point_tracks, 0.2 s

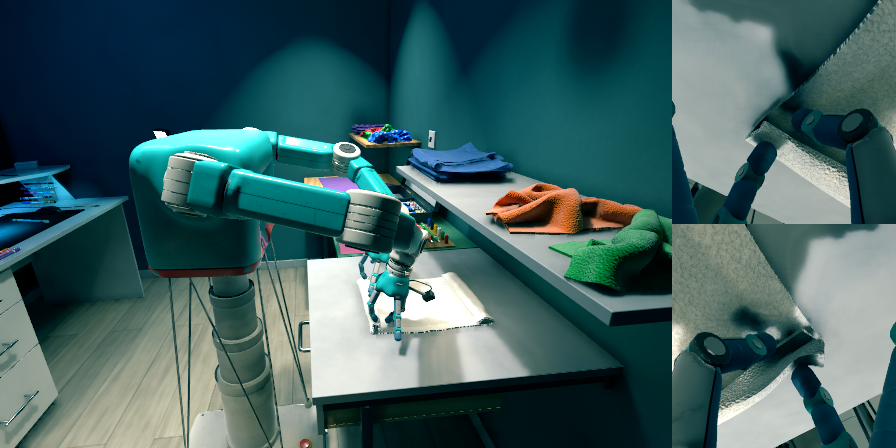R 116 236 879, -27 93 25, -93 -19 -30, 19, tips 0 -16 123, 93 0 112, 0 16 123, -95 0 109. L 108 166 1086, -27 89 36, 96 30 -2, 19, tips 0 16 123, 94 0 110, 0 -16 123, -93 0 111. Base. Camera 1298, -3 -94 -33
0: (396.1, 274.2, 0.849)
1: (388.1, 317.8, 0.885)
2: (374.1, 316.1, 0.873)
3: (0.000, -0.016, 0.123)
4: (0.093, 0.000, 0.112)
5: (0.000, 0.016, 0.123)
6: (-0.095, 0.000, 0.109)
10: (382.1, 242.7, 1.042)
11: (375.8, 278.3, 1.085)
12: (363.8, 274.5, 1.086)
13: (0.000, 0.016, 0.123)
14: (0.094, 0.000, 0.110)
15: (0.000, -0.016, 0.123)
16: (-0.093, 0.000, 0.111)
base: (0.000, 0.000, 0.000)

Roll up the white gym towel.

0: (392.2, 272.7, 0.852)
1: (390.4, 317.3, 0.884)
2: (376.0, 317.0, 0.874)
4: (0.096, 0.000, 0.109)
5: (0.000, 0.017, 0.123)
6: (-0.096, 0.000, 0.108)
10: (379.5, 242.3, 1.037)
11: (377.6, 277.5, 1.084)
12: (365.5, 275.1, 1.086)
13: (0.000, 0.015, 0.124)
14: (0.097, 0.000, 0.108)
16: (-0.096, 0.000, 0.109)
